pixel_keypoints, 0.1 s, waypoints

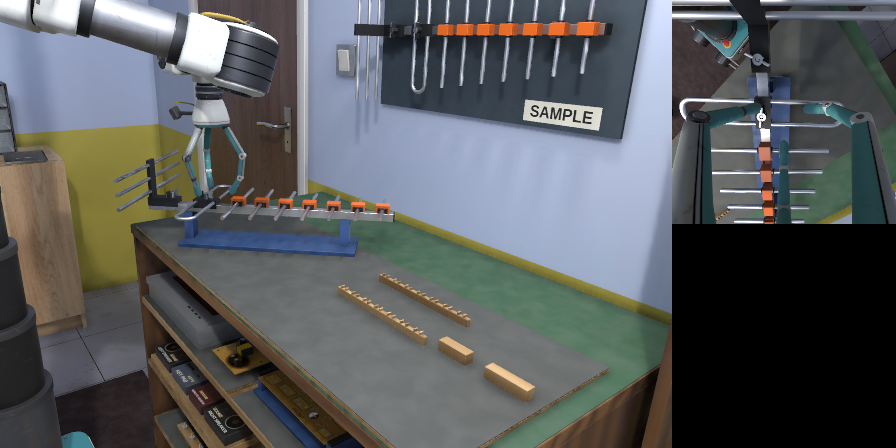R -282 -83 1270, -2 95 31, 59 -24 77, 72, tips 0 -45 199, 36 20 199, -36 21 199. Base. Camera 453, 2 -95 -32

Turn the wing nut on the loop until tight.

R379366510367448512395438507t500506500i500501500m500500500 B500500500
